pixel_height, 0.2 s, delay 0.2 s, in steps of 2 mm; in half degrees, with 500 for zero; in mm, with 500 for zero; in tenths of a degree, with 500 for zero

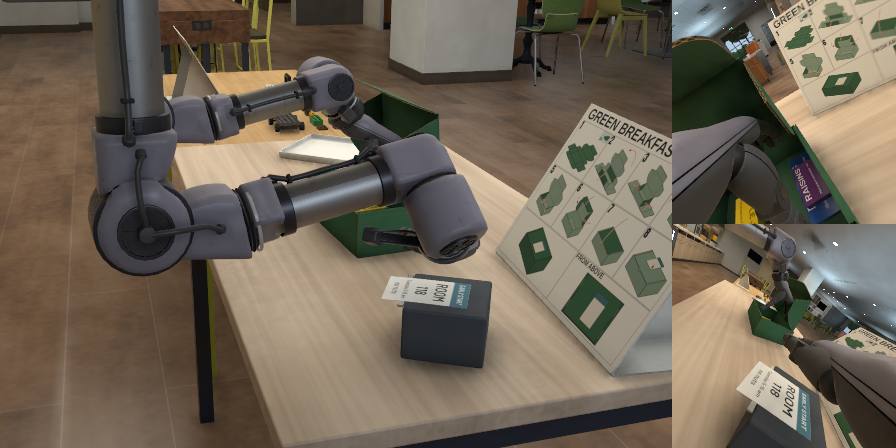R 124 454 964, -2 96 28, 19 -27 94, 31, tips 55 104 74, 31 145 95, 5 154 102, -20 145 98, -44 120 88. L 88 439 1342, 4 100 -9, -93 0 -38, 96, tips 15 19 120, 27 -111 121, 5 -113 121, -17 -113 117, -41 -107 99. Base. Camera 1345, 0 35 94, 100 -1 0

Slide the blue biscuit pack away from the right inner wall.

R424287445500500500499t500500501i500500500m500499501r500501499l500502497 L386190451501500501500t499485505i499512505m500509503r500503502l501502502 B500500500
